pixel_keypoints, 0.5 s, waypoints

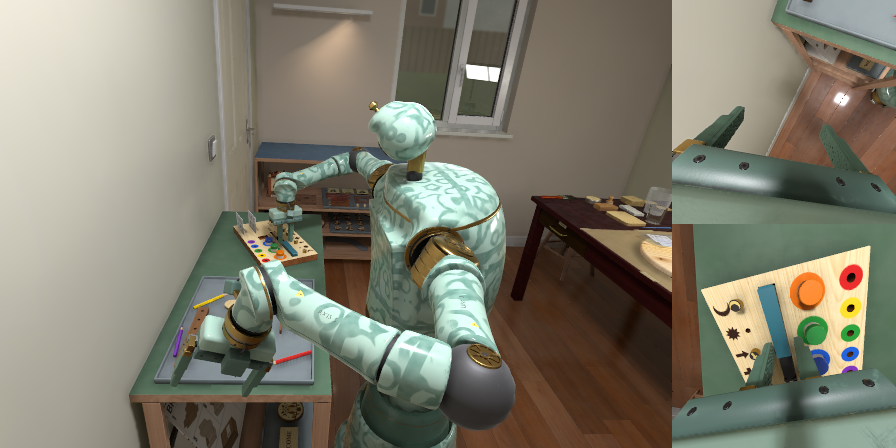R -186 55 1485, -6 91 41, -86 16 -48, 28. L -198 256 652, -49 78 40, 85 32 42, 105. Base. Camera 735, 6 -91 -41

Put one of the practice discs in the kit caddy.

R425499380436544392416553377 L406662499 B500500500
